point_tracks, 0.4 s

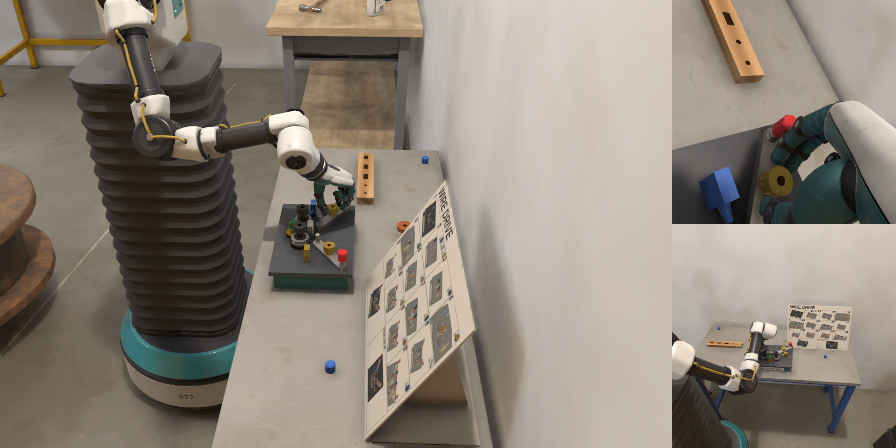R -7 -41 1481, 2 82 57, 79 -36 49, 29, tips 15 25 124, 23 68 125, 6 69 125, -10 40 66, -21 39 60. Base. Camera 1696, 0 -82 -57
0: (330.8, 161.3, 1.412)
1: (323.7, 209.2, 1.469)
2: (340.1, 202.0, 1.493)
3: (0.015, 0.025, 0.124)
4: (0.023, 0.068, 0.125)
5: (0.006, 0.069, 0.125)
6: (-0.010, 0.040, 0.066)
7: (-0.021, 0.039, 0.060)
base: (0.000, 0.000, 0.000)

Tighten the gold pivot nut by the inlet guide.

0: (330.7, 161.6, 1.412)
1: (324.7, 208.5, 1.472)
2: (338.4, 203.2, 1.490)
3: (0.015, 0.030, 0.124)
4: (0.023, 0.064, 0.125)
5: (0.006, 0.064, 0.125)
